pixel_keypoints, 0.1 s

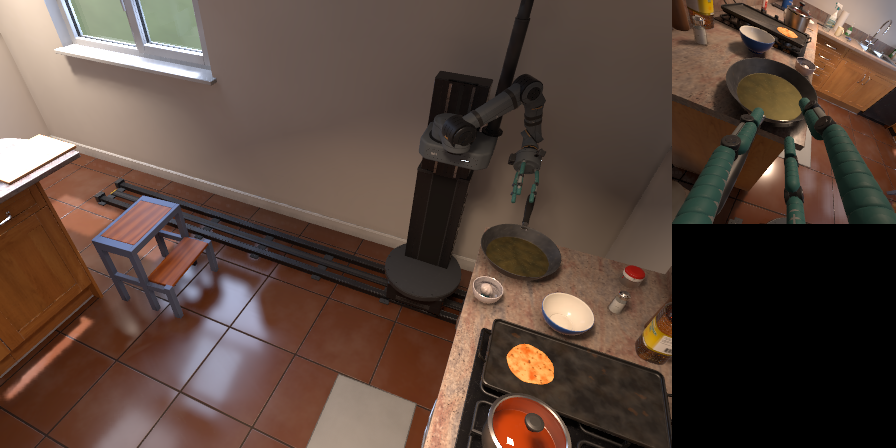R 720 -106 1640, -31 87 -37, -54 -49 -69, 60. Base. Camera 1131, 0 -75 -66

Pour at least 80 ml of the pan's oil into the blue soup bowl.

R690414518687458515681441519
